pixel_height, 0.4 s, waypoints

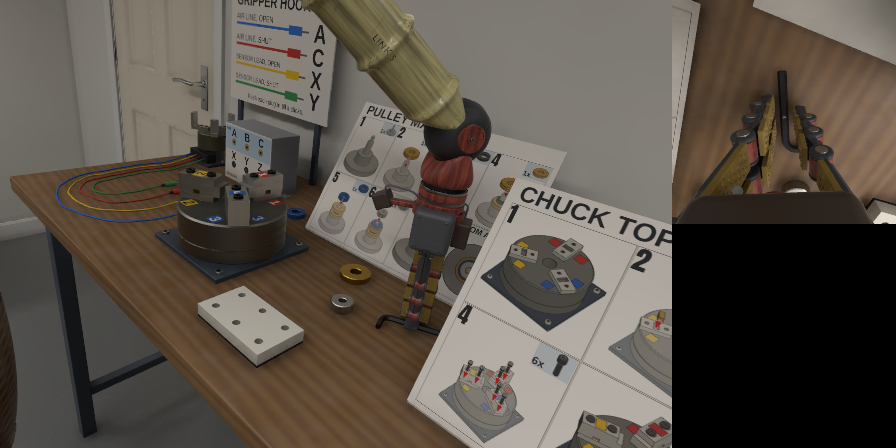R 164 381 560, -1 100 0, -36 0 -93, 18. Camera 408, 5 41 91, 99 -11 0

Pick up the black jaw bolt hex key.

R413315019
